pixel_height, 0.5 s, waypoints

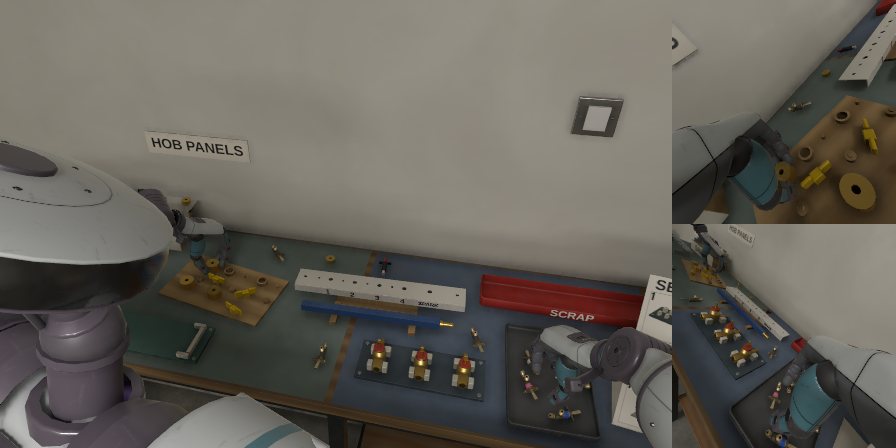R 371 857 655, -8 99 9, -19 -11 98, 28, tips 21 24 153, 22 91 155, 9 54 93. L -355 926 1103, 0 100 0, -64 0 -77, 27, tips 21 -33 153, 34 -78 154, 9 -82 154. Base. Camera 954, -2 59 81, 100 3 0

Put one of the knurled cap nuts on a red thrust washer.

R545379098499502500499t500501500i500499500m500499499 L210252062500500500486t502490498i499506499m499503499 B500500500
